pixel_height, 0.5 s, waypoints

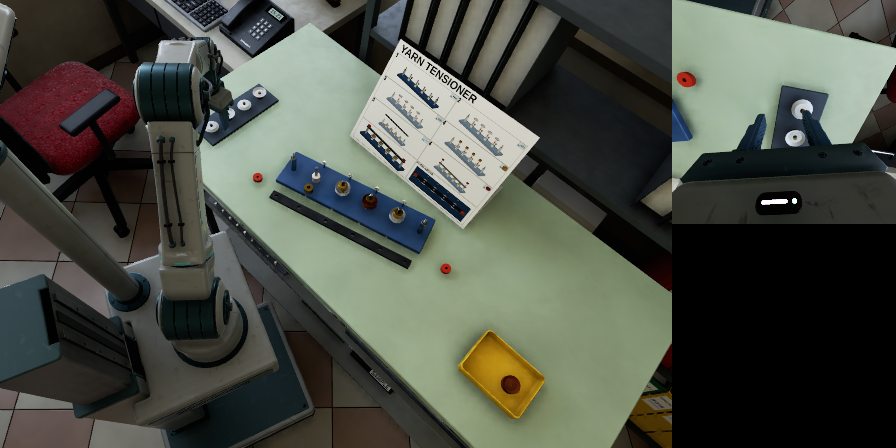R -254 962 791, 0 100 -1, -88 1 48, 52. Base. Camera 1040, 7 89 45, 100 -7 0

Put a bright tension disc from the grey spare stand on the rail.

R208118053501499500500 B500500500
